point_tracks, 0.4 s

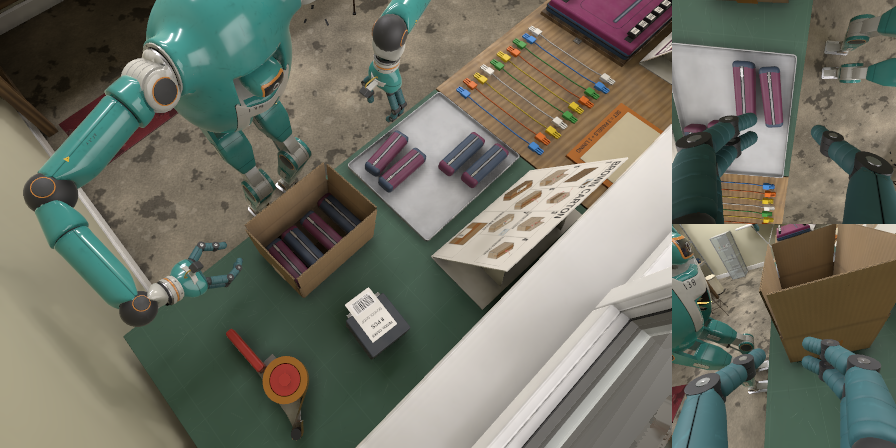R -262 77 992, 60 -41 69, 65 75 -12, 40, tips 0 -29 145, 12 28 147, -12 28 146. L 119 -308 1068, 3 39 92, -69 -65 30, 59, tips 0 39 145, 12 -37 146, -12 -37 146. Base. Camera 1096, -2 -38 -93
0: (185.6, 279.6, 0.910)
1: (220.0, 245.4, 0.996)
2: (235.2, 264.1, 0.989)
3: (0.000, -0.029, 0.145)
4: (0.012, 0.028, 0.147)
5: (-0.012, 0.028, 0.146)
10: (384.2, 72.0, 0.957)
11: (369.7, 97.1, 1.079)
12: (391.6, 114.2, 1.056)
13: (0.000, 0.039, 0.145)
14: (0.012, -0.037, 0.146)
15: (-0.012, -0.037, 0.146)
base: (0.000, 0.000, 0.000)

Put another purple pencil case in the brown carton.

0: (185.8, 279.6, 0.910)
1: (220.1, 245.4, 0.997)
2: (235.4, 264.2, 0.989)
4: (0.012, 0.028, 0.146)
10: (402.6, 69.0, 1.057)
11: (385.0, 94.3, 1.177)
12: (410.0, 105.1, 1.159)
15: (-0.012, -0.038, 0.146)
